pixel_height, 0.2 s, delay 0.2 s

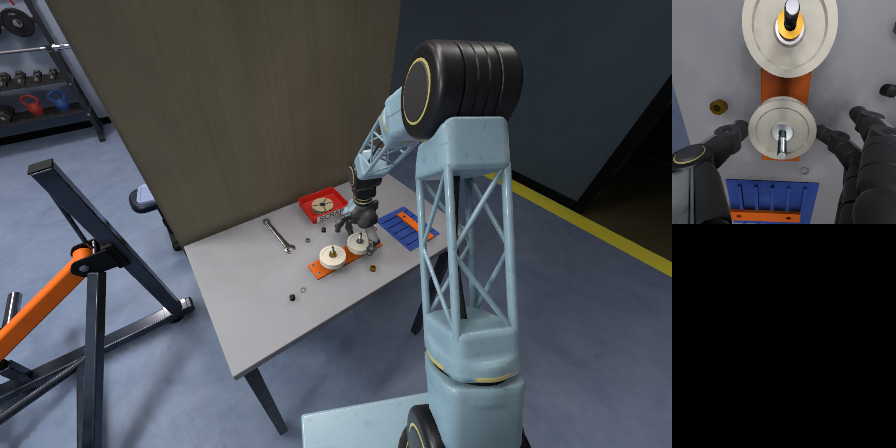R 84 742 701, 0 100 -1, -56 1 83, 87, tips 0 -58 176, 30 94 176, 0 51 178, -30 103 173. Camera 788, 0 69 73, 100 0 0

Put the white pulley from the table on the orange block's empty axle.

R359239046500500500526t500487500i500520489m500514500r500517488
